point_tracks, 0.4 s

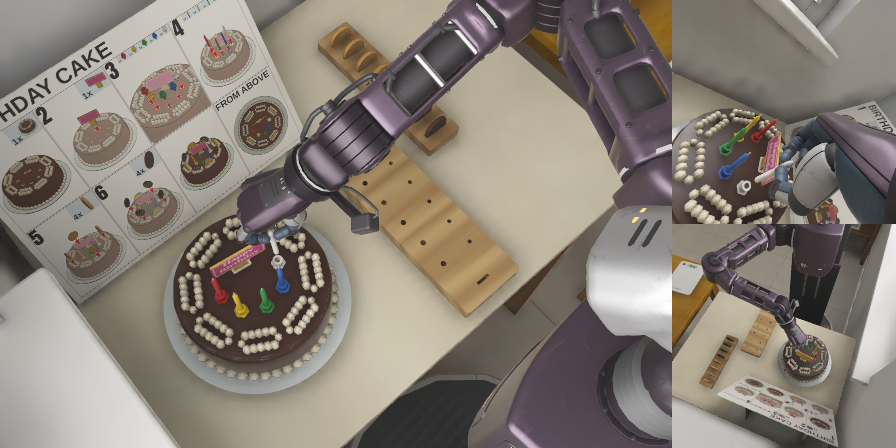R -79 17 872, -4 41 91, -96 22 -15, 0, tips 14 30 90, 16 46 92, 5 36 57, -8 34 51, -18 34 46. Base. Camera 991, -1 -40 -92
0: (265.2, 192.1, 0.763)
1: (277.8, 235.2, 0.874)
2: (261.5, 238.9, 0.871)
3: (0.014, 0.030, 0.090)
4: (0.016, 0.046, 0.092)
5: (0.005, 0.036, 0.057)
6: (-0.008, 0.034, 0.051)
7: (-0.018, 0.034, 0.046)
base: (0.000, 0.000, 0.000)

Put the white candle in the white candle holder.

0: (269.1, 198.1, 0.771)
1: (279.3, 238.3, 0.883)
2: (262.9, 242.0, 0.880)
3: (0.015, 0.034, 0.089)
4: (0.016, 0.042, 0.090)
6: (-0.008, 0.034, 0.050)
7: (-0.017, 0.034, 0.046)
